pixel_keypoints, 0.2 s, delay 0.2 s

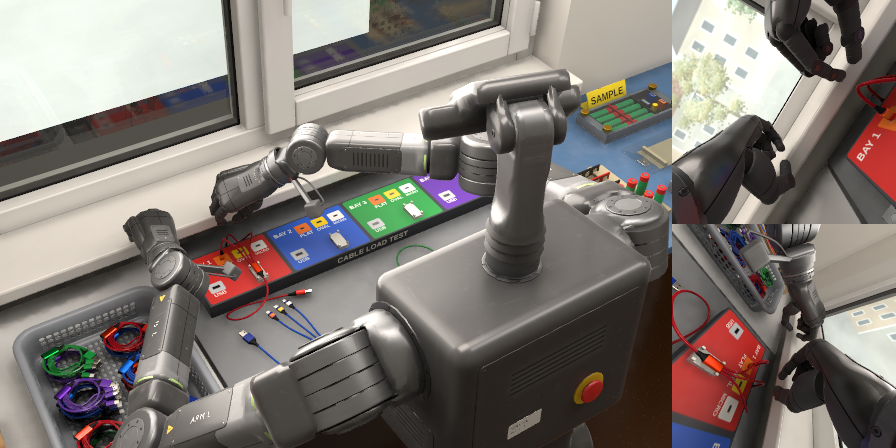R -194 -9 1599, -31 44 84, -88 20 -43, 3, tips 15 34 124, 16 59 125, 6 43 75, -10 40 66, -21 39 59. L -339 33 1563, -50 24 83, 10 97 -22, 5, tips 17 -32 106, 18 -62 108, 6 -44 74, -10 -40 66, -21 -39 60. Base. Camera 1160, 0 -75 -67

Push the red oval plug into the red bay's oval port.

R407449504398493503388496504t500500500i500500500m500500500r500500500l500500500 L334502500t500501500i500500500m500500500r500500499l500500500 B500500500
